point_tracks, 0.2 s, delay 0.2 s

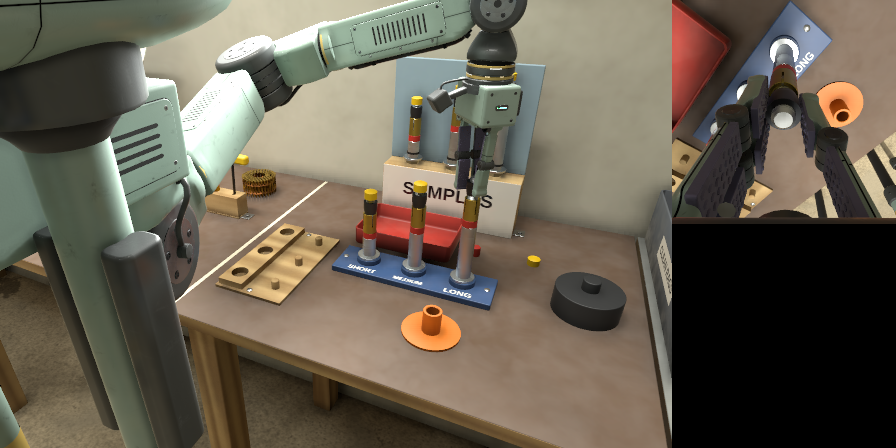R 211 -66 718, 1 89 46, 23 45 -86, 21. Base. Camera 1236, -1 -88 -47
0: (484.8, 100.1, 0.663)
1: (467.5, 174.8, 0.736)
2: (480.6, 184.8, 0.701)
base: (0.000, 0.000, 0.000)

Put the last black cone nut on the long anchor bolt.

0: (485.2, 102.4, 0.663)
1: (472.7, 179.0, 0.729)
2: (474.6, 184.1, 0.711)
